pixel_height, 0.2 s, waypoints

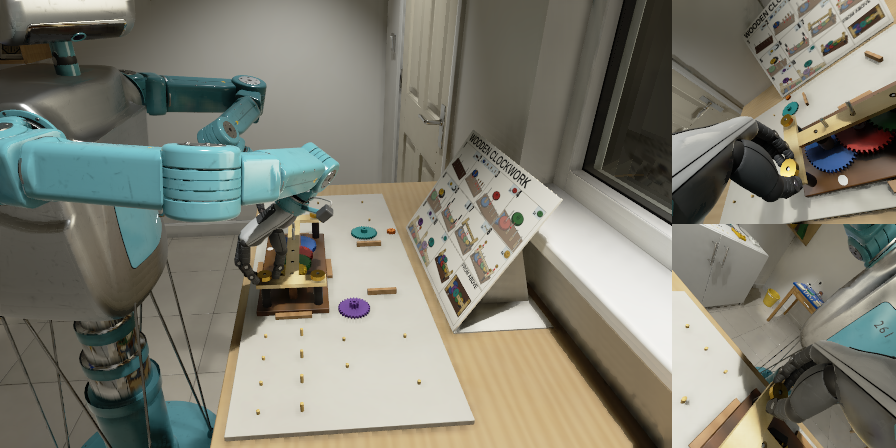R -138 469 722, 1 100 0, -97 1 -22, 22, tips 15 28 125, 24 65 126, 6 66 126. L -155 470 992, 0 100 0, -91 0 -41, 24, tips 16 -27 125, 24 -66 125, 6 -66 125. Base. Camera 564, 0 45 89, 100 1 0

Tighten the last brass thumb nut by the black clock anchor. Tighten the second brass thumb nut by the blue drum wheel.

R264273095500514500497t501504498i500497500m500498500 L273211095500514500497t500501500i500504500m500504500 B500500500
